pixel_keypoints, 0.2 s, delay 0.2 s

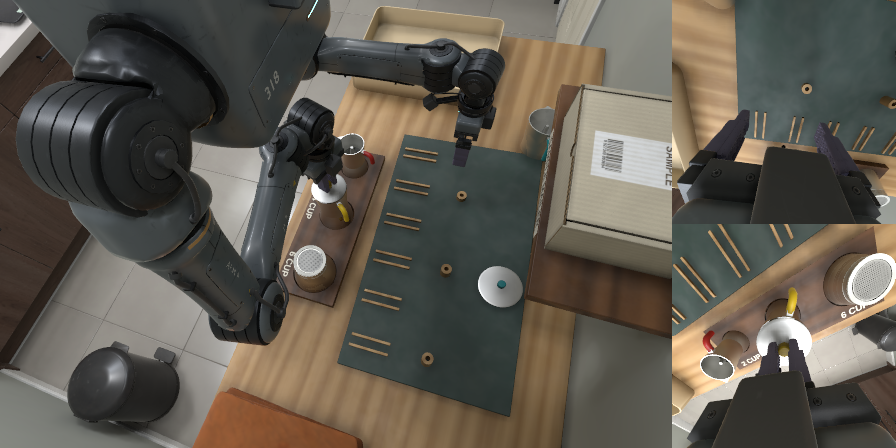R -20 -95 942, 12 44 89, -61 74 -28, 16. L 295 -186 951, 13 44 89, -33 87 -38, 94. Base. Camera 970, -13 -44 -89

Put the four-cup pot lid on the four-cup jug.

R483392506497427507484450503 L635325500 B500500500
